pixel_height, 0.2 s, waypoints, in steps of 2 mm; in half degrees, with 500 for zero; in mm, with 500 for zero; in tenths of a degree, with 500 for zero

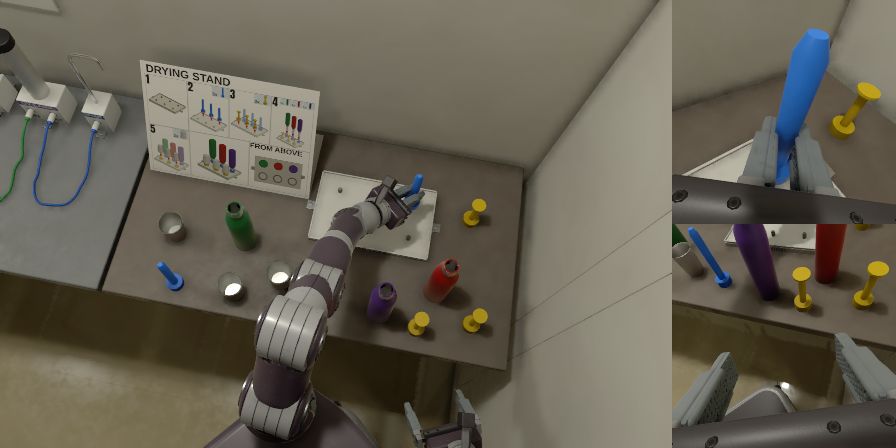R 216 1204 99, -17 67 72, 97 0 23, 94. L 213 1284 592, 72 43 55, 60 0 -80, 17. Base. Camera 2193, 2 93 37, 100 -2 0

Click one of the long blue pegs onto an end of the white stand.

R434404494 L418191449500500500483 B500500500
